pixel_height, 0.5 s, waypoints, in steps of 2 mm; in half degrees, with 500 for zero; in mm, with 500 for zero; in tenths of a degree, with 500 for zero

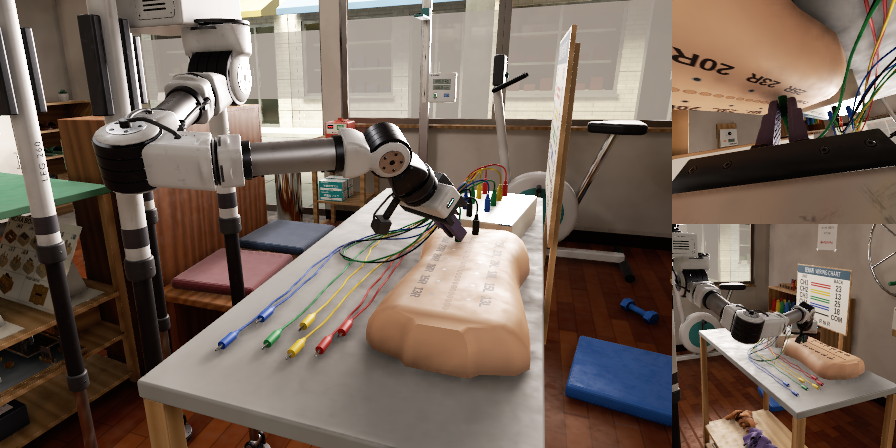R 201 267 805, 58 71 40, -55 -1 83, 11. Base. Camera 1130, -1 30 96, 100 3 0

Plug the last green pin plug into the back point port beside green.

R454230432500500500511 B499500500
